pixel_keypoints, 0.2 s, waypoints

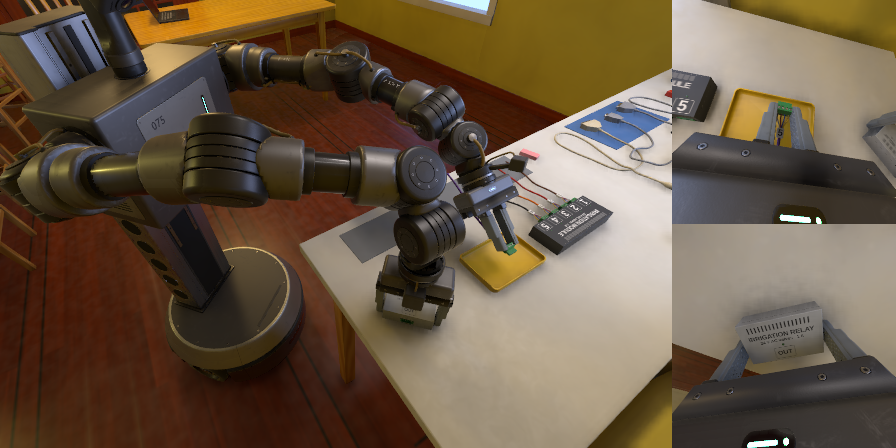R 134 160 589, 3 71 70, 96 19 -23, 95. L 330 35 623, 41 91 -1, -87 38 -31, 19. Camera 556, -5 -69 -72

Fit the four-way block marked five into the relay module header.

R581569500545619498599638503 L642441500663528505671522495
